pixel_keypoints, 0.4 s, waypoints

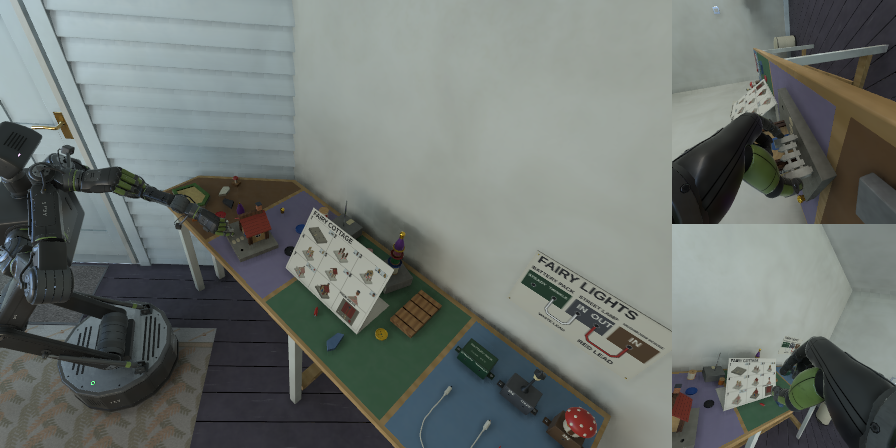R -583 -105 1135, 55 35 76, 83 -34 -44, 10, tips 15 29 125, 16 64 125, 6 43 74, -10 40 66, -21 40 59. L -481 17 1716, 66 12 74, -54 -62 58, 45, tips 15 -6 124, 15 -87 126, 7 -45 63, -10 -43 56, -22 -42 51. Base. Camera 2102, 7 -71 -70

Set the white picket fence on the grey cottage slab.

R262418500301447498305444502t500500500i500500500m500500499r500500500l500500500 L367501503390501500394511505t501477498i501523498m500500500r500500500l500500500 B500500500
